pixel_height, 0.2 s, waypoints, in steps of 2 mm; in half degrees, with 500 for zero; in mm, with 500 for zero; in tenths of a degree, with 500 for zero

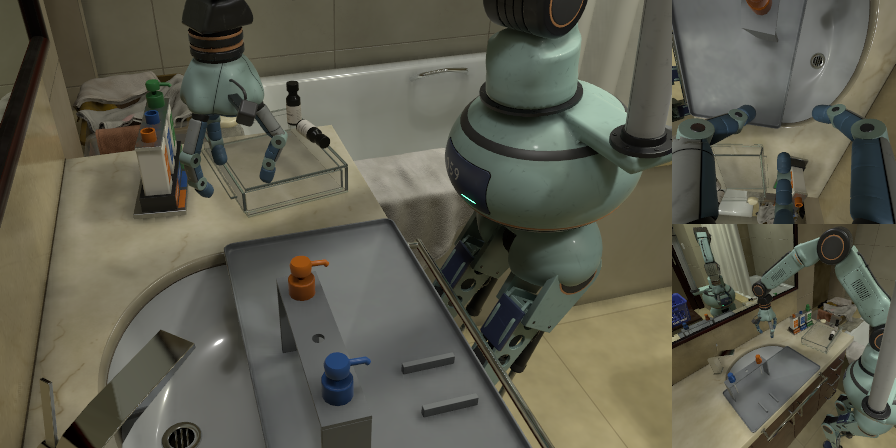R -136 404 709, -1 100 0, -100 -1 7, 71, tips 0 -44 147, 38 22 147, -38 22 146. Base. Camera 1413, -1 57 82, 100 1 0

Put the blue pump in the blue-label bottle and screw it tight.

R247195503500452499501t500500500i500500500m500500500 B500500500
